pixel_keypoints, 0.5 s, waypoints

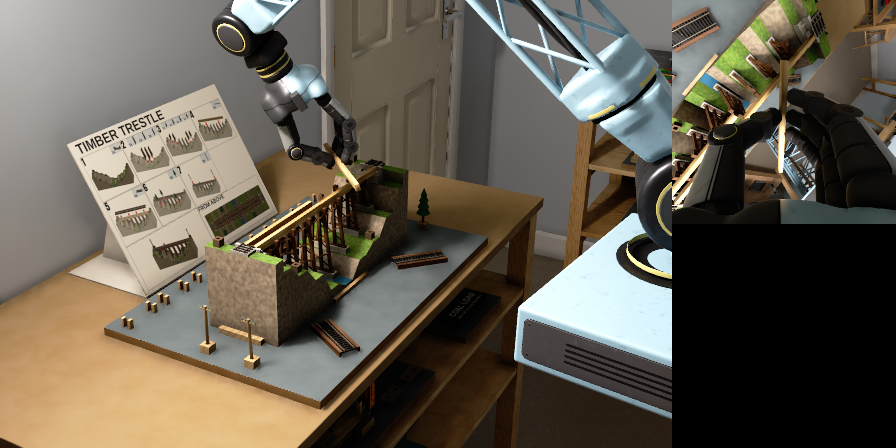R -5 -125 1677, 51 72 48, 82 -57 -3, 4, tips 0 -15 175, 30 12 178, 0 12 178, -30 12 178. Base. Camera 834, -1 -91 -42

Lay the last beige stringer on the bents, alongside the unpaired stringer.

R465307556499393537507386533t500506498i500496498m500498499r500496499
